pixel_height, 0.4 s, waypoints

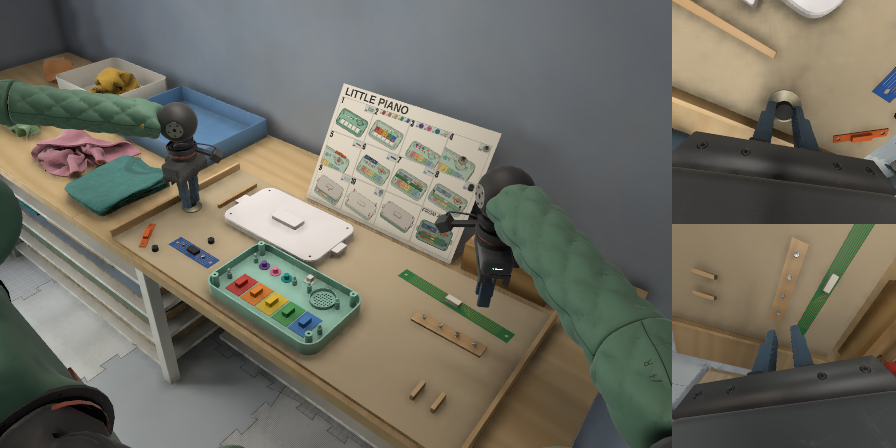R 263 671 711, 0 100 0, 12 0 99, 20. L -349 769 1144, 0 100 0, -40 0 -92, 24. Camera 802, 1 59 81, 100 -1 0

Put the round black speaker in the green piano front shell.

R482293131 L189195044500500500476
